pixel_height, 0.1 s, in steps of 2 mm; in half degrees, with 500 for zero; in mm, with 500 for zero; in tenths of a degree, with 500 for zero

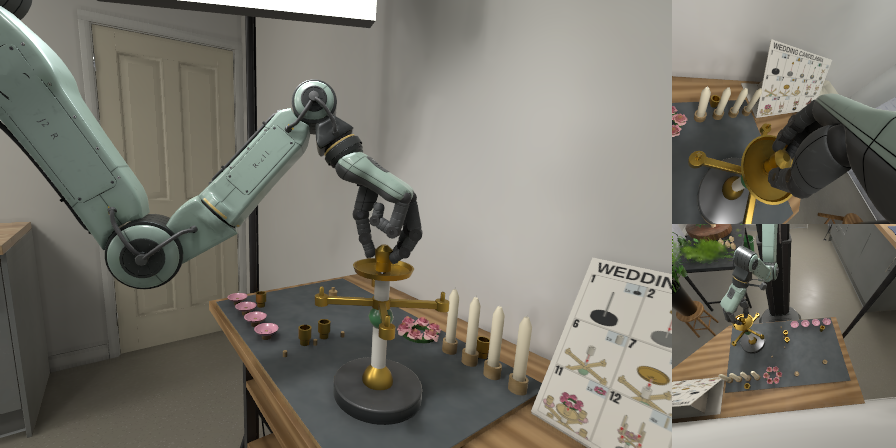R 86 144 576, 0 100 0, 95 0 -32, 24, tips 19 33 149, 31 75 151, 8 77 151, -14 51 67. Base. Camera 1277, 0 18 98, 100 -3 0

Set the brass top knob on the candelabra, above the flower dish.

R382248566499540500497t500501500i499498499m500497499r500500500 B500500500
